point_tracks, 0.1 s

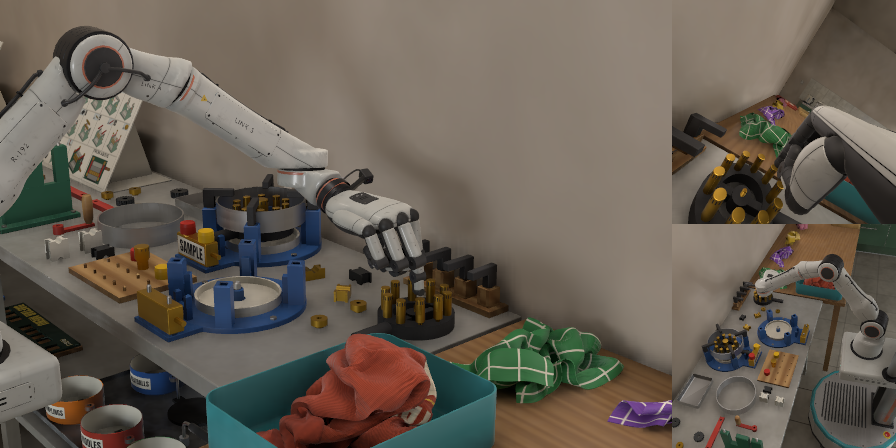R 130 101 1676, 38 92 0, 56 -23 -80, 0, tips 30 62 114, 25 67 176, 9 62 105, -14 57 94, -32 55 85. Base. Camera 1513, -1 -95 -31
0: (386.4, 217.2, 1.677)
1: (410.7, 285.9, 1.684)
2: (418.2, 283.7, 1.668)
3: (0.030, 0.062, 0.114)
4: (0.025, 0.067, 0.176)
5: (0.009, 0.062, 0.105)
6: (-0.014, 0.057, 0.094)
7: (-0.032, 0.055, 0.085)
base: (0.000, 0.000, 0.000)

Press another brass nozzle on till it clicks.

0: (387.3, 223.6, 1.680)
1: (412.0, 292.0, 1.688)
2: (419.5, 289.8, 1.672)
3: (0.030, 0.063, 0.114)
4: (0.025, 0.068, 0.177)
5: (0.008, 0.062, 0.105)
7: (-0.031, 0.055, 0.085)
